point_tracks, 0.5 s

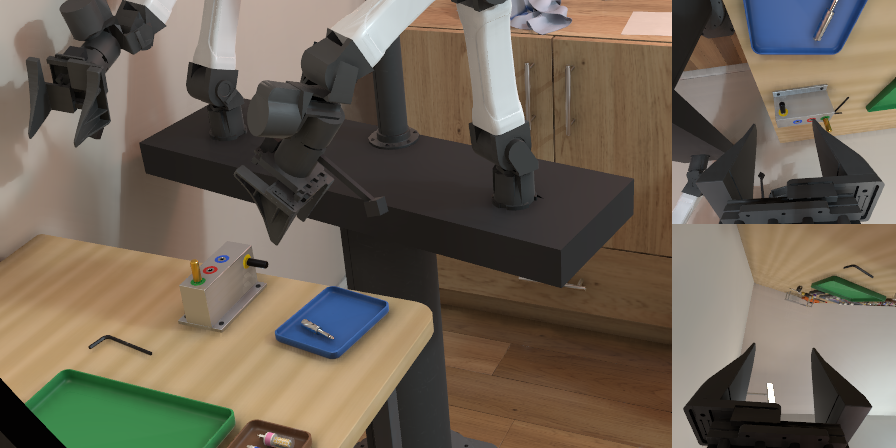R -436 -137 1739, -29 65 -71, 96 19 -22, 75. L -64 2 1591, -44 66 61, -45 43 -78, 75. Camera 888, -11 -87 -48
0: (88.5, 91.4, 1.823)
1: (26.9, 129.9, 1.749)
2: (82.3, 140.3, 1.728)
10: (326.5, 166.6, 1.517)
11: (273.1, 239.3, 1.554)
12: (305.6, 210.7, 1.628)

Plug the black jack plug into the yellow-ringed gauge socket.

0: (88.5, 91.4, 1.823)
1: (27.0, 129.9, 1.749)
2: (82.3, 140.3, 1.728)
10: (335.4, 154.5, 1.503)
11: (281.3, 228.2, 1.539)
12: (313.8, 200.0, 1.614)
